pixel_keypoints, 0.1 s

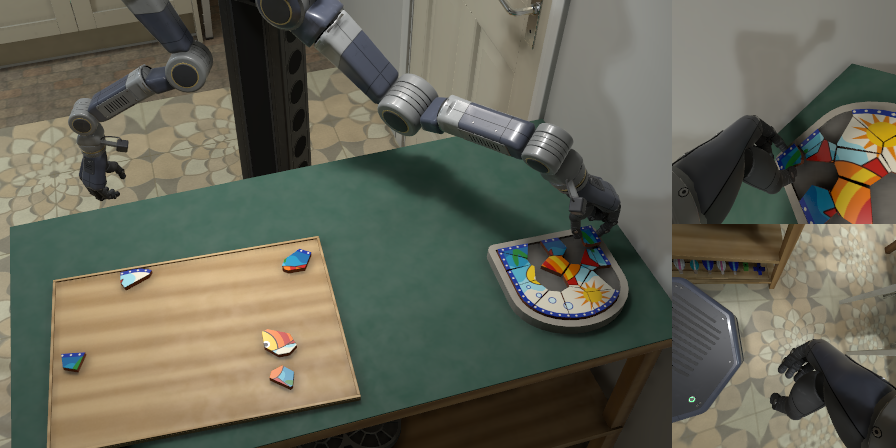R -560 -102 2061, 28 19 94, -40 92 -7, 32, tips 15 23 124, 21 70 125, 4 70 125, -12 70 122, -28 73 109. L 472 15 1496, 1 68 73, -99 9 -7, 13, tips 15 -27 124, 16 -66 125, 7 -44 66, -10 -42 58, -21 -40 53. Base. Camera 1984, -2 -68 -74

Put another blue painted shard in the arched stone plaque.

R256422500286428500279451500t500499500i500500500m500500500r500500500l500500500 L764446503745515503755513503t501495499i501505499m500500500r500499499l500499500 B500500500
